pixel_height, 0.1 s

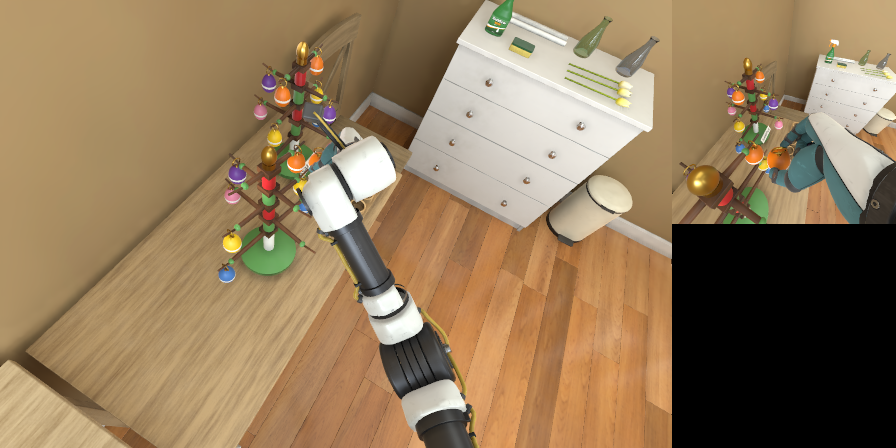R 58 526 471, -43 86 26, 49 -2 87, 20, tips 16 21 125, 15 69 126, 7 43 69, -10 42 61, -21 40 55. Base. Camera 904, 14 84 52, 99 -16 0

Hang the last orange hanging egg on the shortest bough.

R304173379501521500485t500506498i501494499m500500500r500500500l500500500 B500500500
